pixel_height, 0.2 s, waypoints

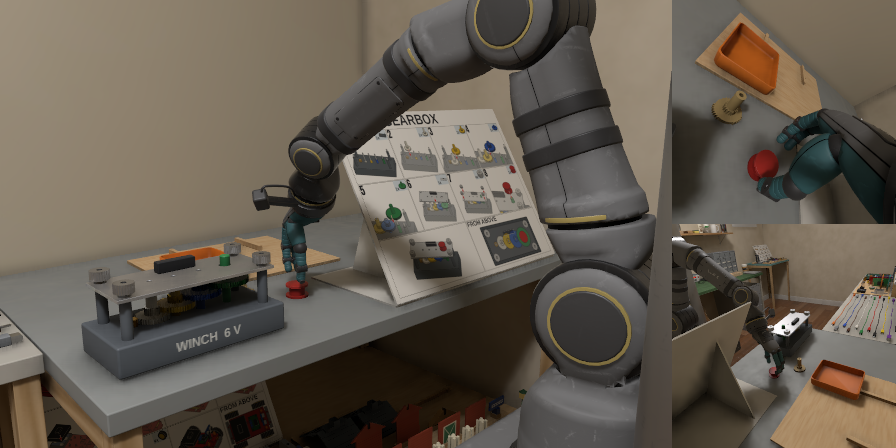R -60 250 867, 0 100 0, -26 0 97, 46, tips 12 10 104, 20 69 105, 5 69 105. Base. Camera 290, 0 20 98, 100 1 0

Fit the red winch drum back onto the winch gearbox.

R296271037500500500499t500500500i500500500m500500500
